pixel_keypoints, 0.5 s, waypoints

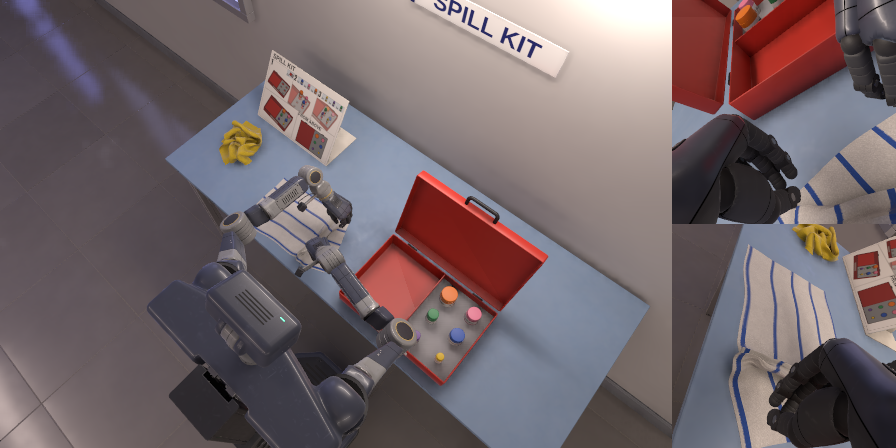R -71 123 1623, 4 45 89, -47 -78 42, 0, tips 16 39 125, 21 55 126, 4 51 126, -13 54 122, -28 57 109. L 10 -6 1686, 4 46 89, -85 -46 27, 4, tips 15 -38 125, 21 -59 125, 4 -54 126, -12 -54 122, -28 -55 109. Base. Camera 2393, -4 -46 -89

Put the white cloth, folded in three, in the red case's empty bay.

R480533522t503525489i499486495m501493496r500497500l500496500 L500486515501507513503509515t500495500i500509500m500503500r500502500l500502500 B500500500
